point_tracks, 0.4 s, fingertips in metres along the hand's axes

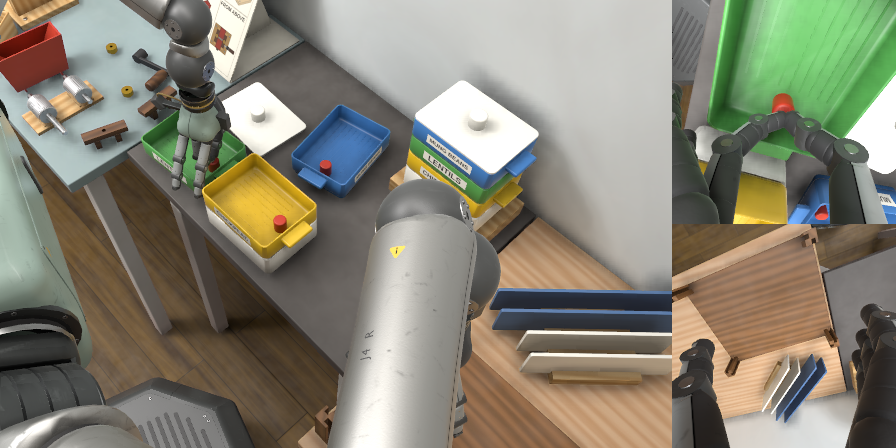R 98 168 759, -2 55 84, -47 -75 47, 126, tips 0 -75 145, 23 74 147, 0 74 147, -23 74 147. L -238 -132 1241, -2 54 84, 40 -77 50, 0, tips 0 8 143, 23 -90 139, 0 -3 145, -23 -90 139. Base. Camera 1028, 2 -55 -84
0: (434.2, 324.0, 0.658)
1: (453.4, 422.5, 0.724)
2: (387.1, 315.8, 0.793)
3 thumb: (0.000, -0.075, 0.145)
4 index: (0.023, 0.074, 0.147)
5 middle: (0.000, 0.074, 0.147)
6 ring: (-0.023, 0.074, 0.147)
10: (200.5, 110.7, 1.140)
11: (213.1, 150.0, 1.246)
12: (207.9, 157.4, 1.236)
13 thumb: (0.000, 0.008, 0.143)
14 index: (0.023, -0.090, 0.139)
15 middle: (0.000, -0.003, 0.145)
16 ring: (-0.023, -0.090, 0.139)
base: (0.000, 0.000, 0.000)

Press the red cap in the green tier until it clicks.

0: (435.6, 322.7, 0.659)
1: (454.4, 421.3, 0.725)
2: (388.1, 314.8, 0.794)
10: (201.1, 115.8, 1.150)
11: (212.8, 155.1, 1.255)
12: (207.6, 162.5, 1.244)
13 thumb: (0.000, -0.022, 0.125)
14 index: (0.023, -0.079, 0.144)
15 middle: (0.000, 0.039, 0.111)
16 ring: (-0.023, -0.079, 0.144)
